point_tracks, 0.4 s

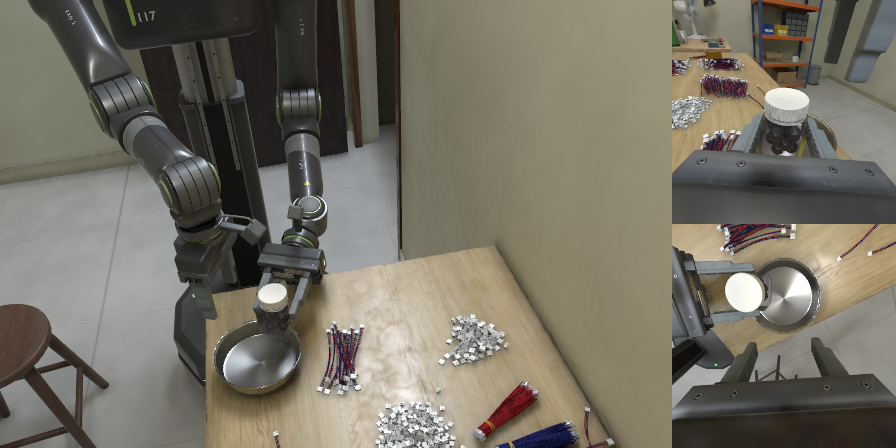R -184 110 950, 7 78 62, -24 62 -75, 70. L -101 143 1015, -25 75 -61, -96 -11 26, 54. Camera 1583, -8 -78 -62
0: (202.7, 234.2, 0.875)
1: (229.1, 273.0, 0.984)
2: (207.2, 313.1, 0.916)
10: (295.5, 252.0, 1.088)
11: (255.2, 304.5, 1.024)
12: (295.8, 310.7, 1.006)

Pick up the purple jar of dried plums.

0: (202.7, 234.5, 0.874)
1: (238.3, 275.8, 0.976)
2: (197.5, 310.0, 0.923)
10: (276.5, 266.2, 1.062)
11: (223.2, 313.5, 1.015)
12: (253.0, 326.6, 0.987)
